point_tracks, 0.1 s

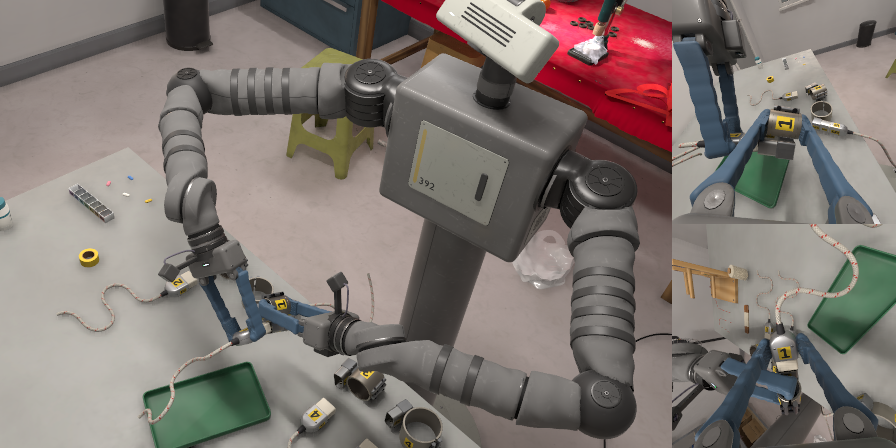R -159 190 1184, 35 92 17, -77 18 61, 39. L -110 155 1243, -73 -18 65, 67 -6 74, 38. Camera 1956, 8 -72 -69
0: (218.8, 268.7, 1.164)
1: (256.1, 329.5, 1.166)
2: (233.2, 332.2, 1.202)
10: (322.4, 324.9, 1.164)
11: (286.8, 304.5, 1.264)
12: (263.6, 309.3, 1.221)

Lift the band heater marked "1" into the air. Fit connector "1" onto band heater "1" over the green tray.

0: (220.9, 268.9, 1.165)
1: (256.2, 329.8, 1.171)
2: (237.1, 332.1, 1.200)
10: (322.4, 324.9, 1.164)
11: (285.0, 304.8, 1.260)
12: (265.6, 308.9, 1.224)
